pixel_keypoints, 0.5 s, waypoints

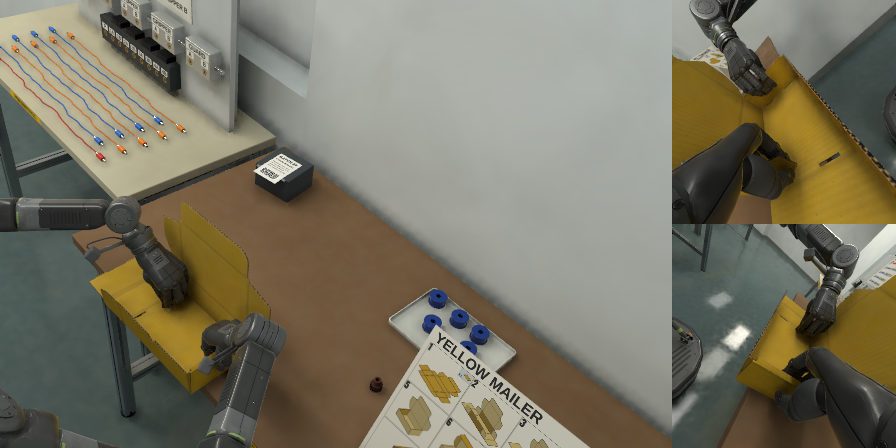R -238 284 1357, -14 72 68, -64 -59 49, 4, tips 16 42 122, 22 59 124, 4 62 123, -12 63 121, -28 64 109. L -376 172 1493, 0 70 71, -77 -45 45, 0, tips 16 -39 123, 20 -50 125, 5 -49 124, -12 -46 120, -27 -48 109. Base. Camera 1171, 12 -74 -66

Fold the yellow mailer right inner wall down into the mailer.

R383660511384719511379710508t503529484i498486494m500496498r500498500l500497499 L321568504328617503334624503t503468483i500521490m500506497r500502499l500500500 B500500500
